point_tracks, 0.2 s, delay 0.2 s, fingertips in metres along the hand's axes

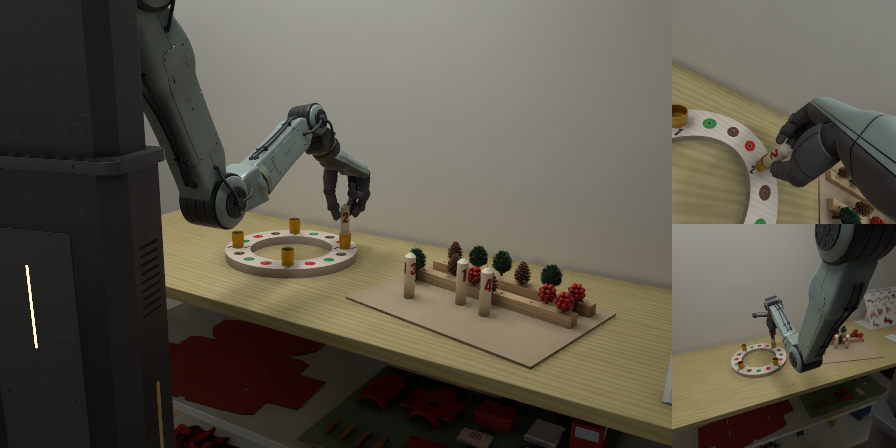R 21 -32 1596, 2 96 29, 75 -20 63, 30, tips 20 31 148, 30 80 150, 9 80 150, -13 51 73. Base. Camera 506, 1 -96 -26
0: (343.3, 160.6, 1.562)
1: (336.1, 211.8, 1.580)
2: (351.5, 207.9, 1.612)
3 thumb: (0.020, 0.031, 0.148)
4 index: (0.030, 0.080, 0.150)
5 middle: (0.009, 0.080, 0.150)
6 ring: (-0.013, 0.051, 0.073)
base: (0.000, 0.000, 0.000)

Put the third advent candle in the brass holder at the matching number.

0: (344.9, 146.2, 1.547)
1: (337.2, 198.3, 1.564)
2: (353.6, 194.4, 1.597)
3 thumb: (0.020, 0.030, 0.148)
4 index: (0.030, 0.082, 0.150)
5 middle: (0.009, 0.082, 0.150)
6 ring: (-0.013, 0.048, 0.080)
